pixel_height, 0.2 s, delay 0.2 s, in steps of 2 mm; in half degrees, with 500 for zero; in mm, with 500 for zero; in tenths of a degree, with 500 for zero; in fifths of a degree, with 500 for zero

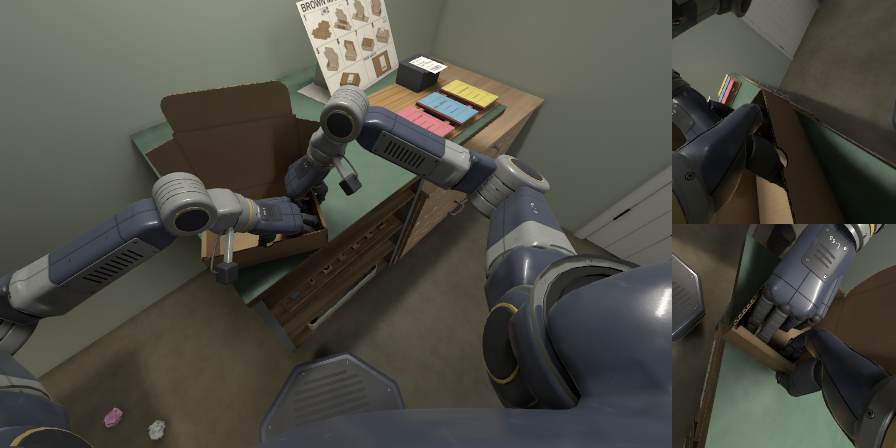R -50 445 378, 19 95 24, -94 24 -22, 6, tips 14 39 122, 23 60 124, 6 60 123, -10 43 56, -22 42 51. L -103 464 292, -4 97 24, -95 4 -30, 96, tips 14 15 122, 23 -105 124, 5 -102 126, -10 -41 66, -21 -39 60. Base. Head -14 54. Camera 1298, 0 81 58, 100 0 0

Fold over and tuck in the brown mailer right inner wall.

R313201428500500500502t500498500i500502500m500501500r500500500l500500500 L289239413499501500500t502495502i500500500m502490498r500500500l500500499 B500500500 E501500
